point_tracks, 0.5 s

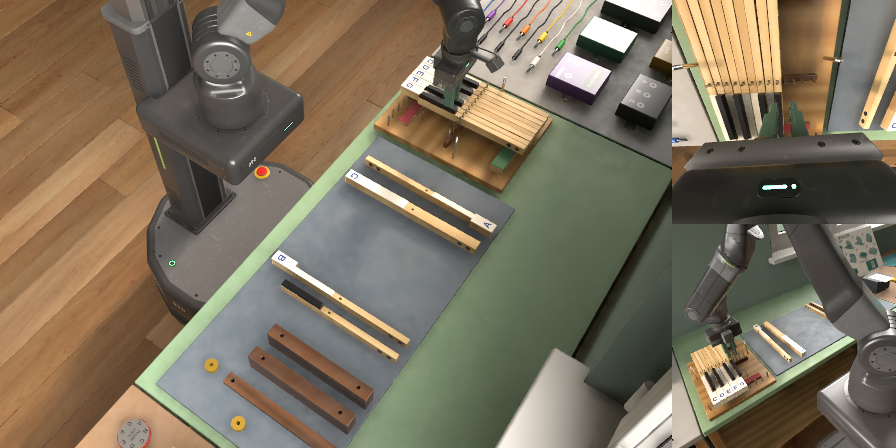R 252 -274 1572, 4 58 82, -54 70 -47, 15. Base. Camera 1258, -1 -56 -83
0: (456.2, 55.0, 1.474)
1: (454.4, 92.3, 1.580)
2: (446.9, 102.2, 1.563)
base: (0.000, 0.000, 0.000)

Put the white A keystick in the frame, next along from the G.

0: (450.4, 63.1, 1.452)
1: (443.9, 97.4, 1.564)
2: (445.8, 111.8, 1.540)
